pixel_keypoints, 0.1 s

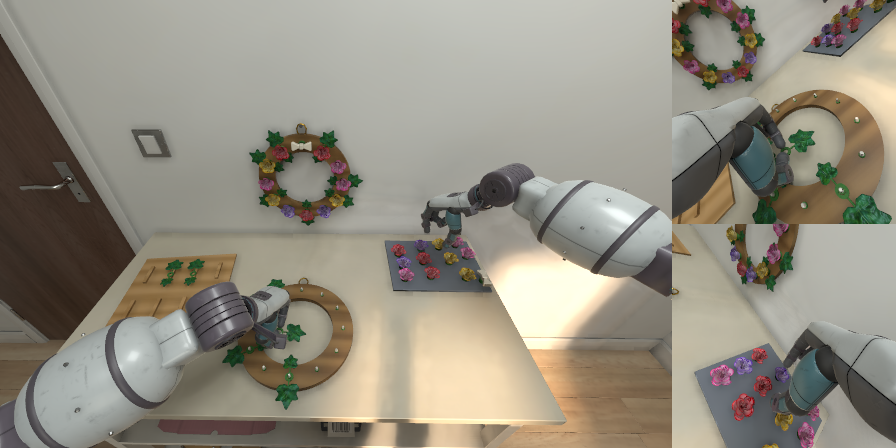R 296 32 820, -1 78 62, -50 -54 68, 34, tips 21 20 153, 22 95 154, 8 54 93. L -141 254 665, -2 79 62, -23 60 -77, 1, tips 25 -42 133, 27 -72 136, 9 -54 88. Base. Head 0 38. Camera 669, 0 -79 -62

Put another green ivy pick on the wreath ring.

R609464500605522504593508497t500500500i500500500m500501500 L466618485468667492471660482t500499499i500501499m500500501 B500500500
